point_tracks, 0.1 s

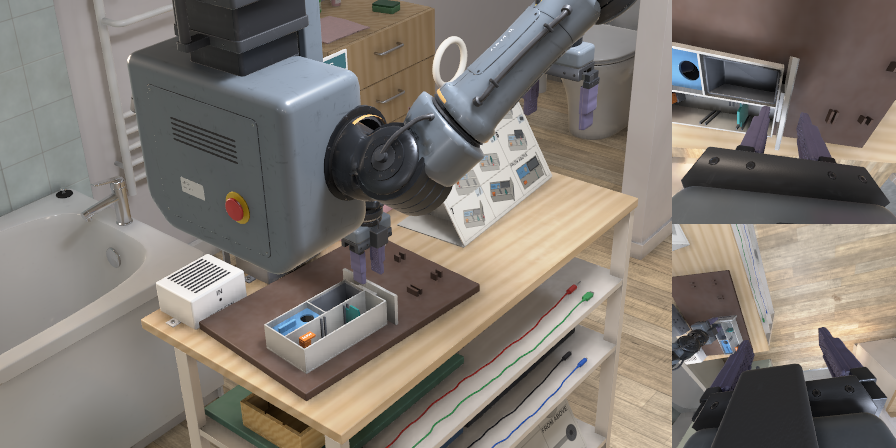R 366 -183 1634, 6 87 50, 74 30 -61, 94. L 66 97 2010, 6 87 50, 73 -38 57, 40. Base. Camera 1203, -6 -87 -50
0: (560.7, 42.6, 1.575)
1: (527.2, 104.3, 1.669)
2: (587.4, 120.3, 1.600)
10: (364.8, 219.3, 1.951)
11: (378.0, 264.7, 2.027)
12: (357.1, 276.6, 1.993)
base: (0.000, 0.000, 0.000)

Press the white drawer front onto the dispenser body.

0: (560.7, 42.6, 1.575)
1: (527.1, 104.3, 1.669)
2: (587.4, 120.3, 1.600)
10: (359.9, 204.4, 1.930)
11: (373.4, 250.8, 2.006)
12: (352.2, 262.6, 1.972)
